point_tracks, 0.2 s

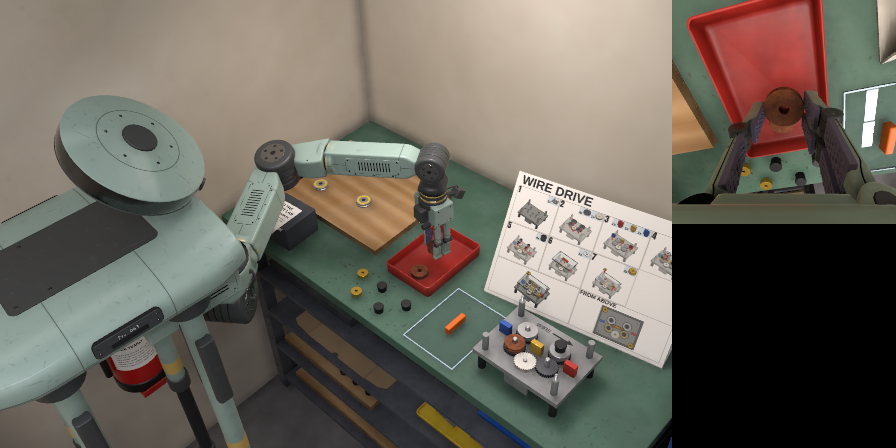R 240 48 1805, 11 75 66, 51 52 -68, 41. Camera 1335, -10 -74 -66
0: (432.7, 205.2, 1.727)
1: (426.2, 236.1, 1.826)
2: (441.5, 249.8, 1.784)

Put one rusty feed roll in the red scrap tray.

0: (430.0, 207.5, 1.744)
1: (424.7, 238.8, 1.841)
2: (437.6, 250.6, 1.806)
